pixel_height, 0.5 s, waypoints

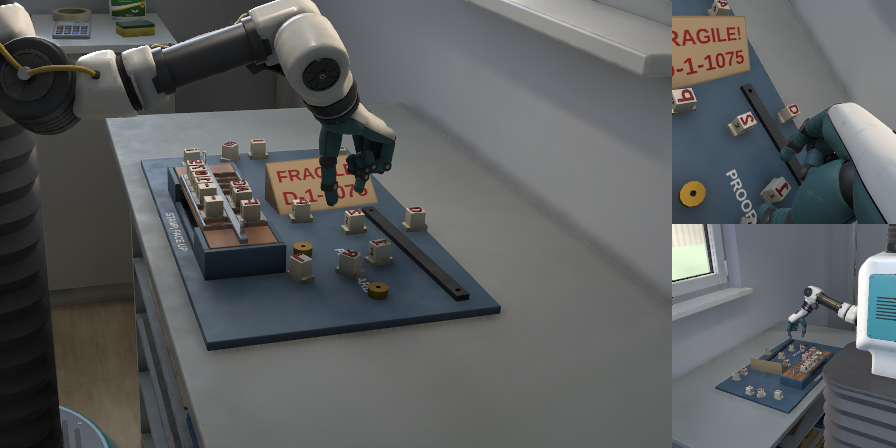R 36 434 1083, -1 100 0, 61 0 79, 27, tips 15 18 124, 15 76 125, 7 43 74, -10 40 66, -21 39 59. Base. Camera 548, 2 41 91, 100 -5 0

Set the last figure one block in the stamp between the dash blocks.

R381215081500543499501t500500500i500500500m500500500r500500500l500500500 B500500500
